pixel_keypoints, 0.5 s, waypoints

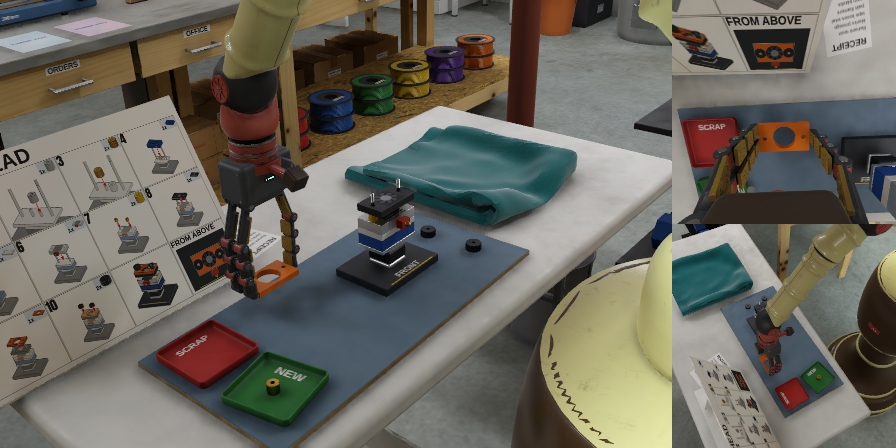R -98 65 1086, 6 88 47, 67 -38 64, 77. Camera 631, -6 -88 -47

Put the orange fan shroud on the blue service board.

R425484513410613515455573510
